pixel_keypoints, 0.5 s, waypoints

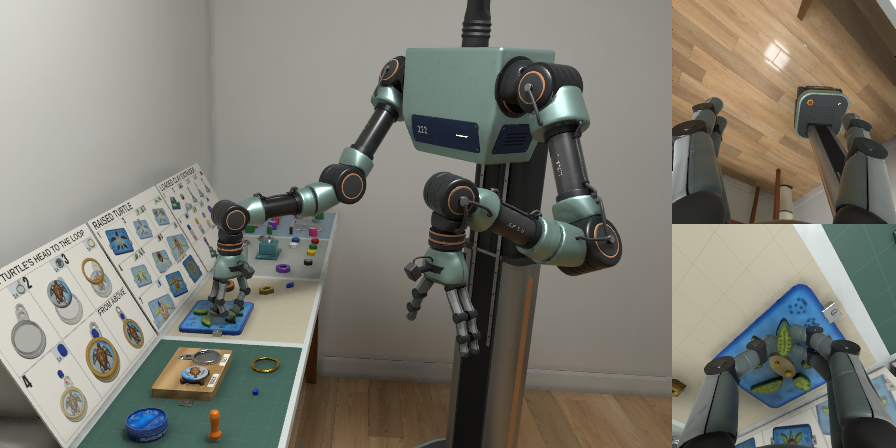R -255 209 1424, -4 96 26, -65 17 -74, 13, tips 0 -16 145, 12 13 147, -12 14 146. L 177 180 1015, -4 97 26, -52 -24 82, 126, tips 0 75 145, 12 -74 147, -12 -74 147. Base. Camera 615, 4 -97 -26

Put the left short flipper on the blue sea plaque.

R394563502398630499391634505t500509497i500494498m500492497 L607556500 B500500500
